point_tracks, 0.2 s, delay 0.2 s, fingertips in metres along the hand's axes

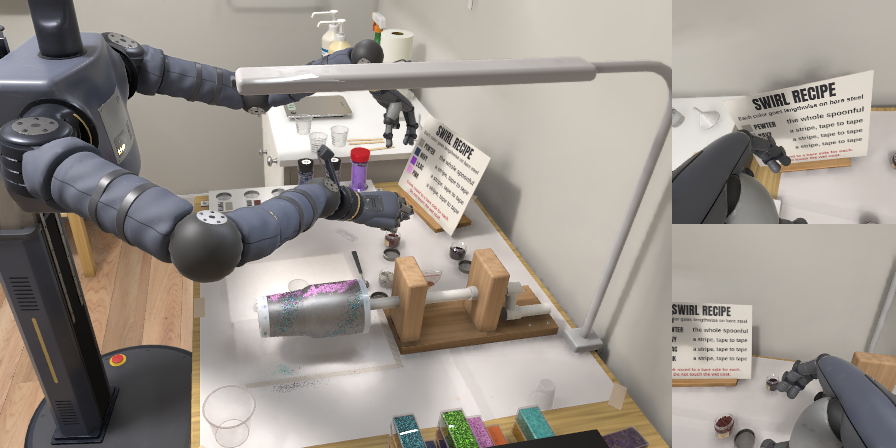R 100 -15 1186, 14 33 93, 98 -18 -9, 53, tips 15 13 124, 24 81 125, 6 81 125, -10 40 66, -22 39 60. L 154 -203 1370, 0 97 26, -70 18 -69, 59, tips 15 -10 124, 24 -84 126, 6 -84 125, -10 -40 66, -22 -39 60. Base. Camera 811, 3 -83 -56
0: (378.2, 194.4, 1.074)
1: (365.2, 219.0, 1.190)
2: (399.6, 212.8, 1.183)
3 thumb: (0.015, 0.013, 0.124)
4 index: (0.024, 0.081, 0.125)
5 middle: (0.006, 0.081, 0.125)
6 ring: (-0.010, 0.040, 0.066)
7 little: (-0.022, 0.039, 0.060)
10: (399.6, 89.0, 1.339)
11: (387.9, 141.0, 1.342)
12: (407.9, 138.4, 1.397)
13 thumb: (0.015, -0.010, 0.124)
14 index: (0.024, -0.084, 0.126)
15 middle: (0.006, -0.084, 0.125)
16 ring: (-0.010, -0.040, 0.066)
17 little: (-0.022, -0.039, 0.060)
base: (0.000, 0.000, 0.000)

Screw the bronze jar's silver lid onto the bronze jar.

0: (388.4, 193.1, 1.157)
1: (371.2, 231.0, 1.249)
2: (403.3, 225.4, 1.254)
3 thumb: (0.015, 0.012, 0.124)
5 middle: (0.006, 0.081, 0.126)
7 little: (-0.021, 0.039, 0.060)
10: (399.7, 89.1, 1.340)
11: (388.0, 141.1, 1.343)
12: (408.0, 138.5, 1.398)
13 thumb: (0.015, -0.009, 0.124)
15 middle: (0.006, -0.085, 0.126)
16 ring: (-0.010, -0.041, 0.065)
